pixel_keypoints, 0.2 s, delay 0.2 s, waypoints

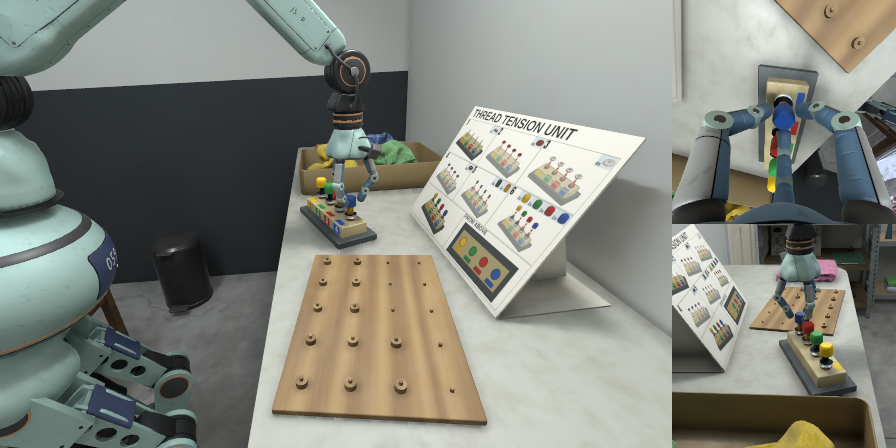R 31 -61 726, 4 90 43, -100 5 -1, 32, tips 0 -24 146, 21 12 147, -21 12 147. Camera 1118, -5 -90 -43

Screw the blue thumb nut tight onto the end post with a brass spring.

R511376500521457500503457501t500504500i495497500m505497499
